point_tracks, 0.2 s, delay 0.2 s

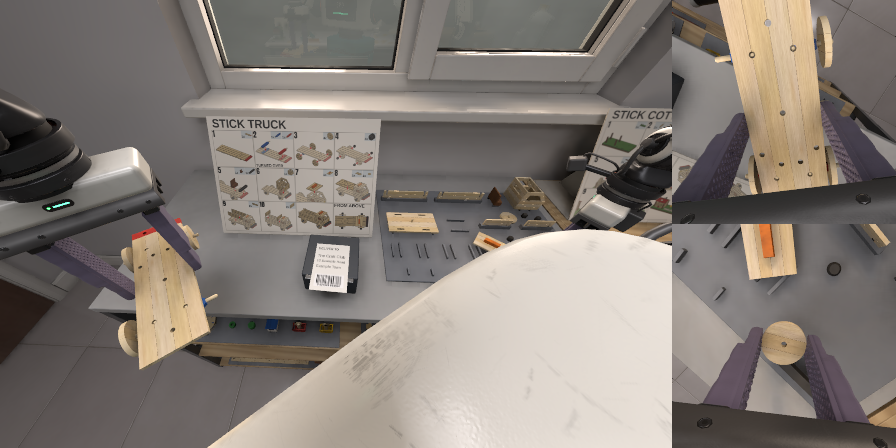R 490 68 519, -9 70 71, 81 -36 46, 43. L -246 70 316, 1 66 75, -84 41 -35, 72. Base. Head -33 49. Camera 499, 0 -66 -75
0: (593.5, 215.0, 0.434)
1: (540.9, 258.2, 0.505)
2: (551.2, 246.9, 0.534)
10: (90.5, 213.1, 0.226)
11: (122.5, 289.0, 0.299)
12: (195.2, 257.3, 0.332)
base: (0.000, 0.000, 0.000)
head: (-0.578, 0.850)

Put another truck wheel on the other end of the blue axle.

0: (555.5, 212.6, 0.418)
1: (507.5, 261.9, 0.465)
2: (507.1, 251.2, 0.505)
10: (90.0, 213.0, 0.225)
11: (126.6, 287.1, 0.301)
12: (191.4, 258.8, 0.330)
